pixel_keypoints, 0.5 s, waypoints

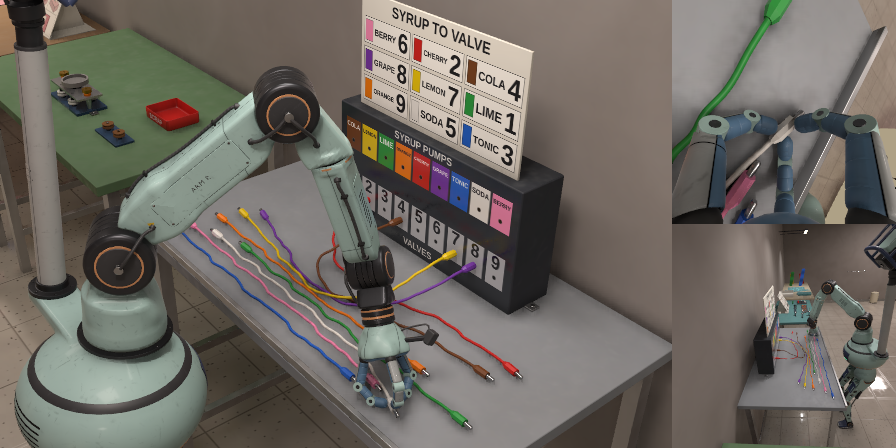R 101 326 1563, 16 99 0, -73 12 -68, 20, tips 0 -17 132, 18 11 132, -13 9 133. Base. Camera 1101, 0 -85 -52

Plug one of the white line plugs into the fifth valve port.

R544674501560769498551775505t500501498i494497498m502497497
